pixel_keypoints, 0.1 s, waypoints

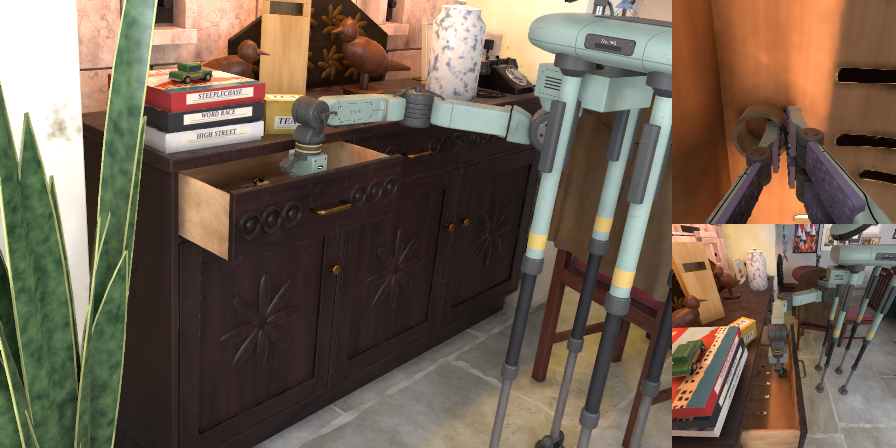R -78 -36 1793, -7 93 36, -74 -29 61, 4. Camera 642, 8 -93 -36

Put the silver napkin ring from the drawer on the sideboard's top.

R472391494471462495467459493
